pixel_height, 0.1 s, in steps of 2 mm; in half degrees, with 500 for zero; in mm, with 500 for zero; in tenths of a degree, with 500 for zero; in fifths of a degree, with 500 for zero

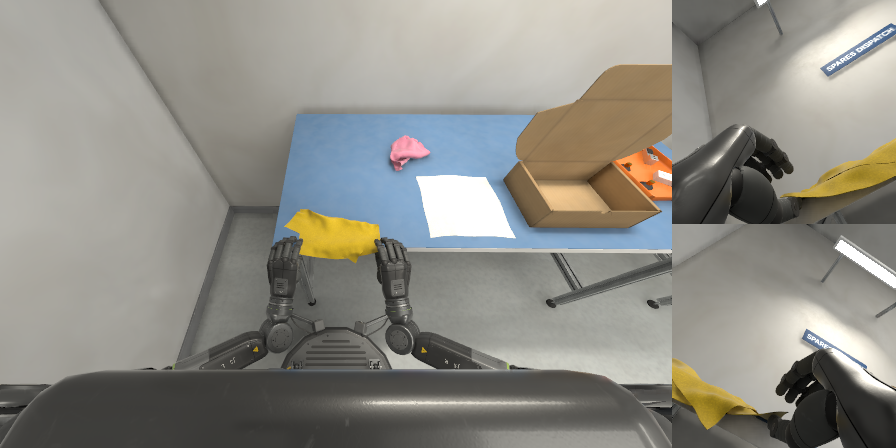R 117 554 287, -15 27 95, 0 -96 27, 22, tips 15 29 124, 21 67 125, 4 66 125, -12 65 122, -28 72 110. L -103 553 290, 14 27 95, 0 96 -27, 25, tips 15 -26 124, 21 -64 126, 4 -66 125, -13 -66 122, -28 -69 109. Base. Head 0 54. Camera 1373, 0 83 55, 100 0 0

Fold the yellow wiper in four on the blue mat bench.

R377248409500500500493t500503500i500496500m500495500r500494500l500495500 L298246409500500500492t500496500i500506500m500505500r500506500l500505500 B500500500 E500499
